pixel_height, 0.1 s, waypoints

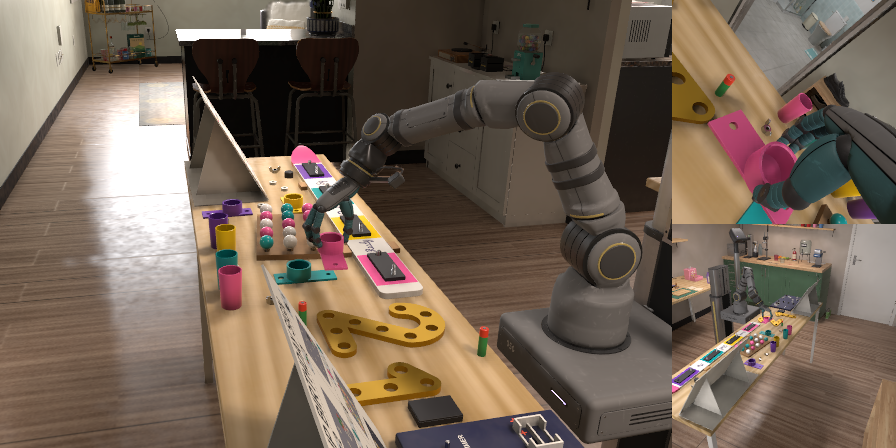R 0 481 1152, -1 100 0, -91 -1 -42, 42, tips 13 11 104, 18 65 105, 3 66 105. Base. Camera 589, 1 36 93, 100 -2 0

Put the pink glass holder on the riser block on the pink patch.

R348232109500503499486t500514498i500490499m500494499 B500501500
